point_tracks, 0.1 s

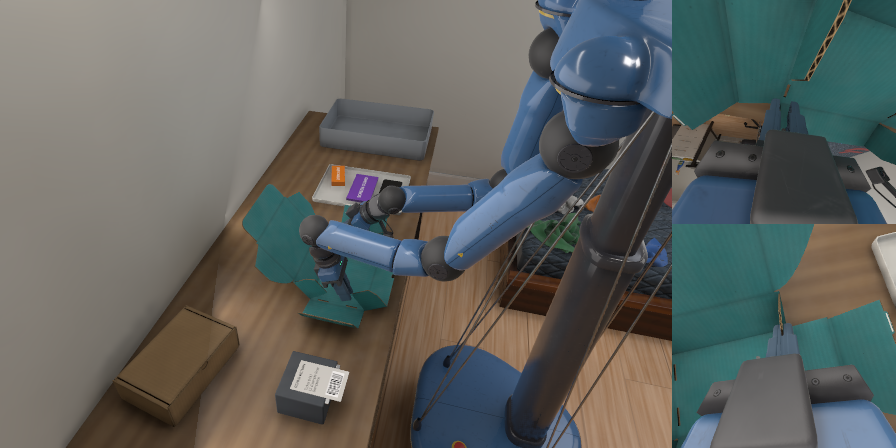R 14 22 1461, -63 40 67, 34 -64 69, 2. L 27 185 1280, 35 76 54, 20 -63 75, 14. Base. Camera 1004, 1 -78 -63
0: (366.1, 214.2, 1.380)
1: (338.5, 232.6, 1.453)
2: (340.9, 228.0, 1.468)
10: (328.9, 260.0, 1.214)
11: (346.1, 287.7, 1.292)
12: (343.8, 296.9, 1.267)
base: (0.000, 0.000, 0.000)

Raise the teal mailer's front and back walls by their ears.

0: (366.1, 214.5, 1.381)
1: (338.6, 232.7, 1.454)
2: (340.8, 228.4, 1.468)
10: (329.1, 260.1, 1.214)
11: (346.2, 287.8, 1.292)
12: (344.0, 297.0, 1.267)
